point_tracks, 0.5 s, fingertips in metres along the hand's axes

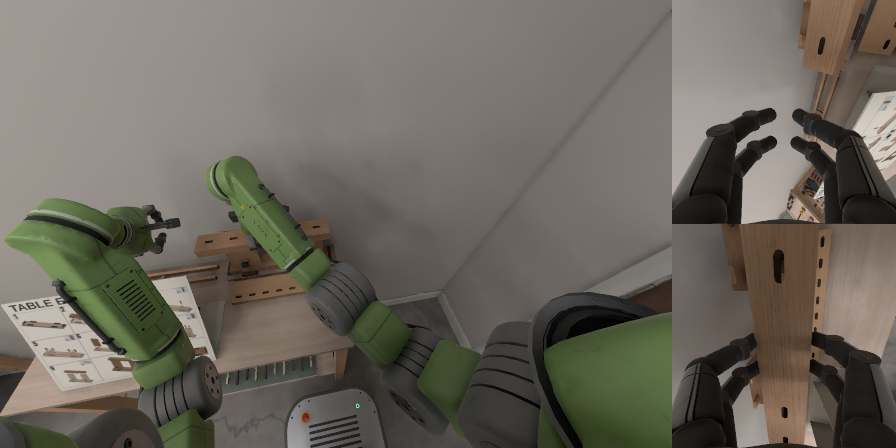R -211 34 661, -3 49 87, 17 86 -47, 52, tips 18 -34 146, 18 35 146, -18 35 146, -18 -34 146. L -433 15 524, -35 1 94, 16 99 6, 17, tips 18 16 147, 18 -17 146, -18 -16 146, -18 16 146. Base. Camera 1661, 0 -66 -75
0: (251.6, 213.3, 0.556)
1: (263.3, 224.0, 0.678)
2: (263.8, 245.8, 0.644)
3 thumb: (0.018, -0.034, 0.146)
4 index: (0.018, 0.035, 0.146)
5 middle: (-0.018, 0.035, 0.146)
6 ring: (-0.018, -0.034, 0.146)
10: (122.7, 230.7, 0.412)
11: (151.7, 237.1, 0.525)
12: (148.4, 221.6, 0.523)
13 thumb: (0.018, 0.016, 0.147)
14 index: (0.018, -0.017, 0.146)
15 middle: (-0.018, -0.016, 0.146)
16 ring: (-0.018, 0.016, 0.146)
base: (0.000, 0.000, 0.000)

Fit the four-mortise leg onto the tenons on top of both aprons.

0: (252.5, 207.1, 0.570)
1: (263.8, 221.0, 0.688)
2: (264.1, 237.8, 0.660)
3 thumb: (0.018, -0.003, 0.135)
4 index: (0.018, -0.009, 0.128)
5 middle: (-0.018, -0.009, 0.129)
6 ring: (-0.018, 0.008, 0.129)
10: (122.5, 231.0, 0.411)
11: (151.6, 237.3, 0.525)
12: (148.3, 221.8, 0.523)
13 thumb: (0.018, 0.017, 0.146)
